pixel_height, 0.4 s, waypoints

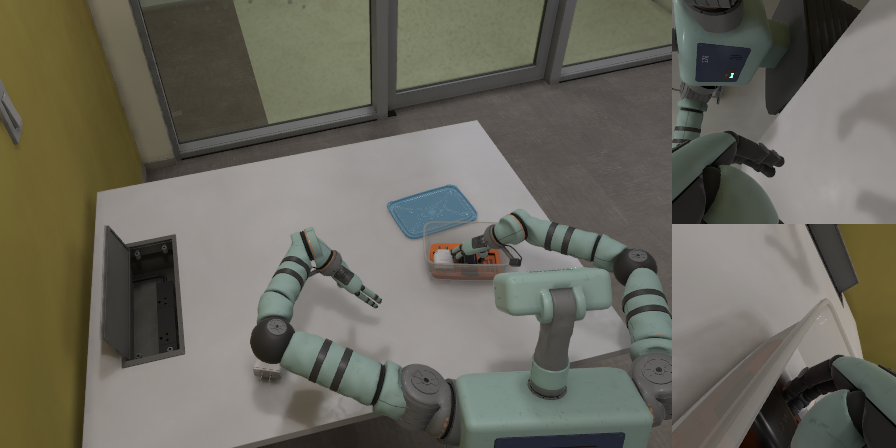R 302 1283 1163, 0 95 30, -100 -2 6, 48, tips 13 9 105, 18 69 106, 3 69 105. L -1 1195 983, 32 89 32, -74 3 67, 81, tips 13 10 103, 18 -89 104, 3 -90 106. Base. Camera 1316, -4 69 72, 100 5 0

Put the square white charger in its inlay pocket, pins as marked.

R472235127500500500499t500500500i501500500m500500500 L359291128500500500500t500500500i500500500m500500500 B500500500
